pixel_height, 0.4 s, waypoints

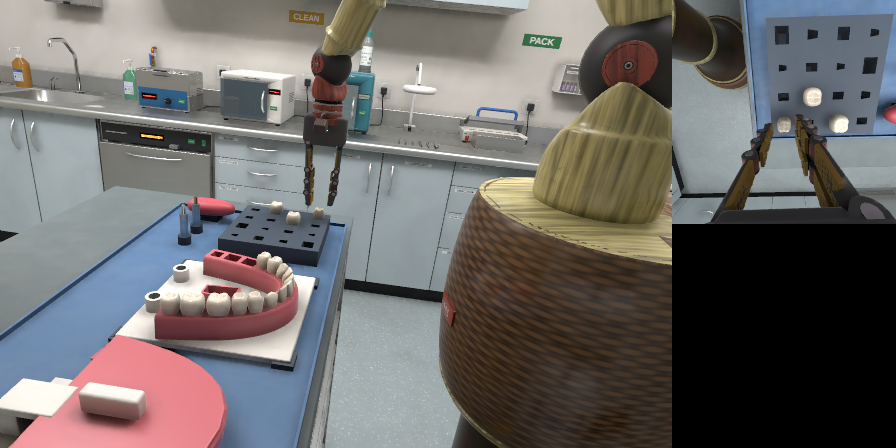R -5 308 912, 0 100 -1, -100 0 9, 35. Base. Camera 404, 4 38 92, 100 -10 0

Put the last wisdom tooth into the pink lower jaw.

R319196091501502501500
